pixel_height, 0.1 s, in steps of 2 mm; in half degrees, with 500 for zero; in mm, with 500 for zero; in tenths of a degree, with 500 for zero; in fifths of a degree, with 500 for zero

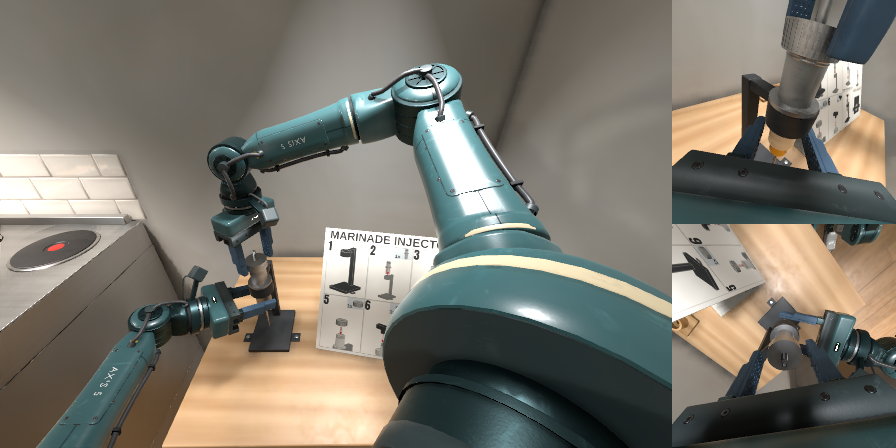R -165 332 400, 1 100 0, -51 0 -86, 59. L -163 439 400, 78 26 57, 59 0 -80, 51. Base. Head -49 32. Camera 1352, 0 52 85, 100 0 0

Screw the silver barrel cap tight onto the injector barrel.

R255259510500501500460 L263295456500500500460 B500500500
